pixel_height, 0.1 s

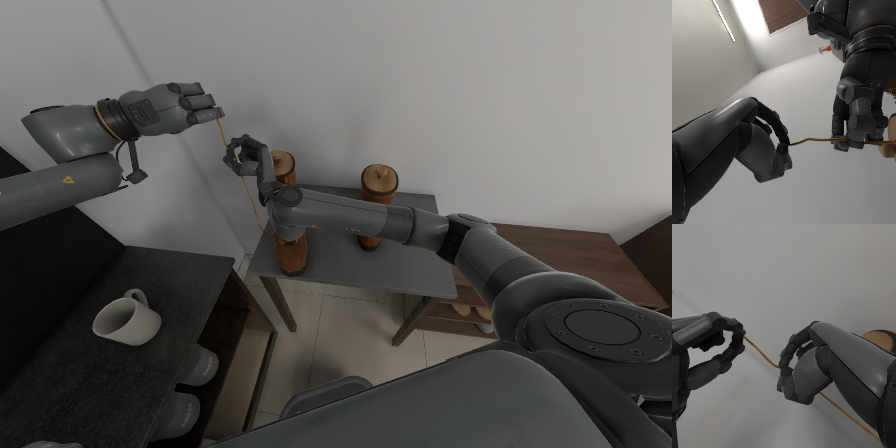R -245 278 457, -94 -21 26, 31 -22 92, 0, tips 17 42 108, 24 51 109, 6 44 68, -13 41 60. L -234 189 456, 47 20 86, -84 40 37, 0, tips 18 -39 107, 24 -50 109, 6 -44 66, -13 -42 58. Base. Camera 629, 0 76 65, 100 0 0

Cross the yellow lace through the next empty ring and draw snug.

R227148352t501504498i500496498m500500497r500500499 L216108440500500500500t501496498i500504498m500500500r500501501 B500500500
